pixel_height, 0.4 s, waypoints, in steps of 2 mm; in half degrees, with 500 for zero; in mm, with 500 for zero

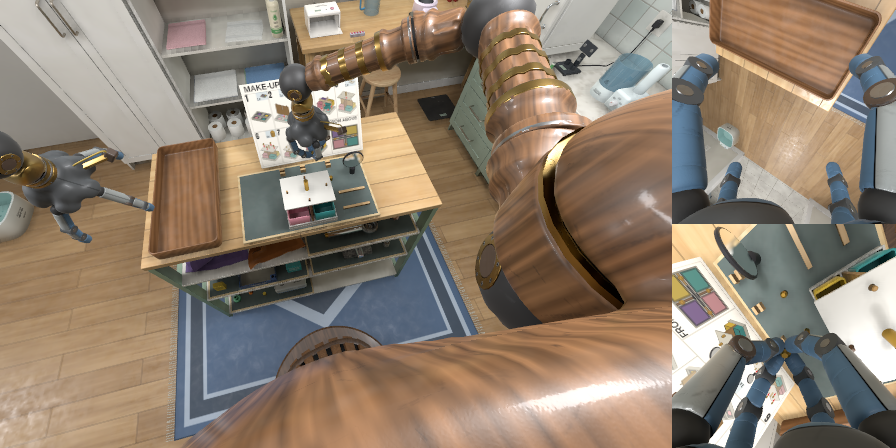R -80 699 662, 6 99 16, -90 13 -43, 9, tips 0 -12 179, 15 0 178, -1 16 179, -14 1 179. L -588 572 398, -19 91 36, 96 26 -15, 195, tips 0 110 179, 110 0 179, 0 -110 179, -110 0 179. Camera 1732, 0 88 48, 100 1 0

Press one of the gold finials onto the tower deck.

R314157537500452502491t500510495i485502491m500484491r514500492 L100194580
